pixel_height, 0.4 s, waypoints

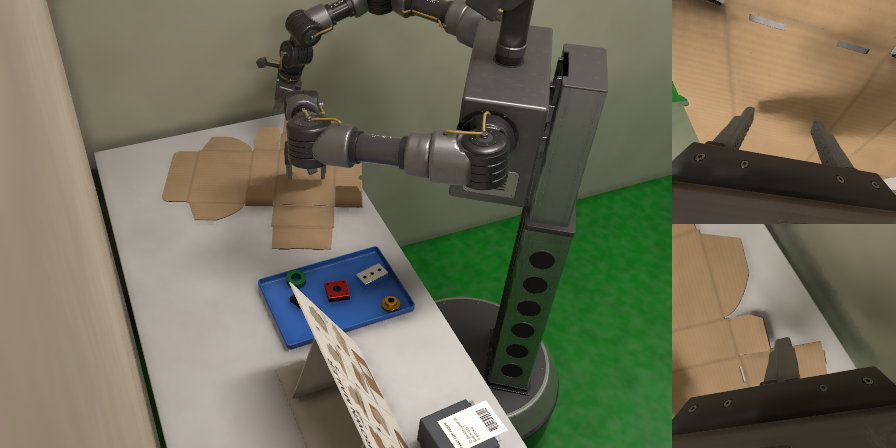R -163 1291 1912, -31 95 5, 2 -5 100, 0. L -67 1334 1662, 0 97 26, -100 0 0, 80. Base. Camera 1370, 1 68 74, 100 -1 0

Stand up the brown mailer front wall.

R272116058 L305175030500500500500 B500500500
